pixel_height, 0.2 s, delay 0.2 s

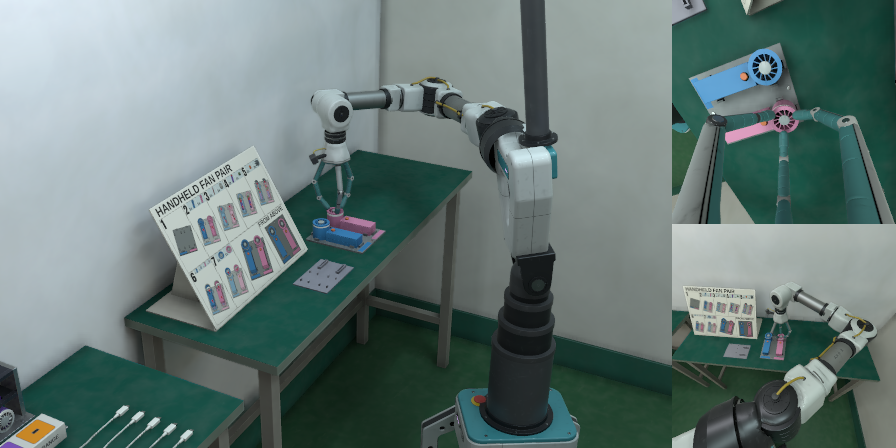R -4 1033 2209, 0 100 0, -23 0 97, 31, tips 0 -22 199, 19 11 199, -19 11 199. Base. Camera 1097, 0 44 90, 100 0 0

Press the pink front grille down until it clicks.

R334210051500500500501t500500500i500500500m500501500 B500500500
